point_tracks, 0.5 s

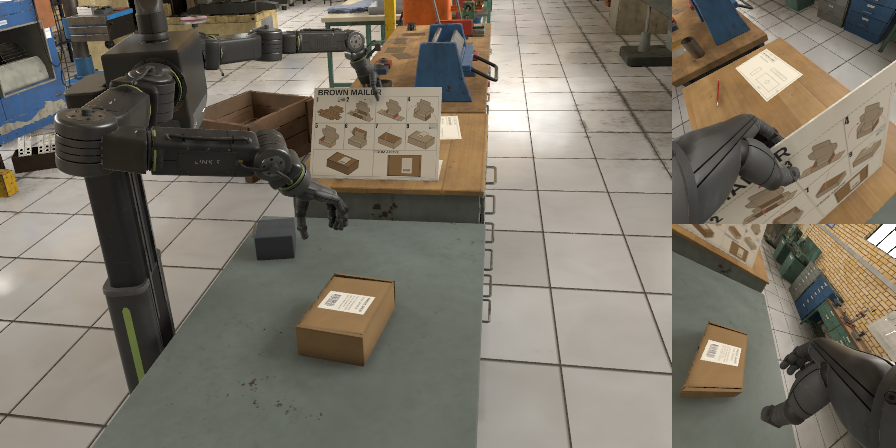R -32 8 1261, 7 90 43, 80 -31 52, 53, tips 13 7 104, 18 72 106, 4 72 105, -11 73 102, -23 74 92. L 138 -411 2157, 26 96 -10, -36 0 -93, 14, tips 13 -25 105, 18 -52 105, 3 -51 105, -10 -50 103, -23 -60 92. Base. Camera 900, -6 -90 -43
0: (313.2, 167.9, 1.210)
1: (302.6, 233.0, 1.243)
2: (333.5, 221.3, 1.280)
3: (0.013, 0.007, 0.104)
4: (0.018, 0.072, 0.106)
5: (0.004, 0.072, 0.105)
6: (-0.011, 0.073, 0.102)
7: (-0.023, 0.074, 0.092)
10: (367.9, 61.9, 2.168)
11: (376.0, 95.6, 2.141)
12: (379.2, 97.5, 2.173)
13: (0.013, -0.025, 0.105)
14: (0.018, -0.052, 0.105)
15: (0.003, -0.051, 0.105)
16: (-0.010, -0.050, 0.103)
17: (-0.023, -0.060, 0.092)
base: (0.000, 0.000, 0.000)

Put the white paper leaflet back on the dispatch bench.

0: (313.1, 167.9, 1.210)
1: (302.6, 233.0, 1.243)
2: (333.5, 221.2, 1.280)
4: (0.018, 0.071, 0.106)
6: (-0.011, 0.072, 0.102)
10: (367.9, 61.9, 2.168)
11: (376.7, 96.0, 2.148)
12: (378.5, 97.0, 2.166)
13: (0.013, -0.034, 0.105)
14: (0.018, -0.043, 0.105)
15: (0.003, -0.042, 0.106)
16: (-0.010, -0.042, 0.102)
17: (-0.023, -0.050, 0.092)
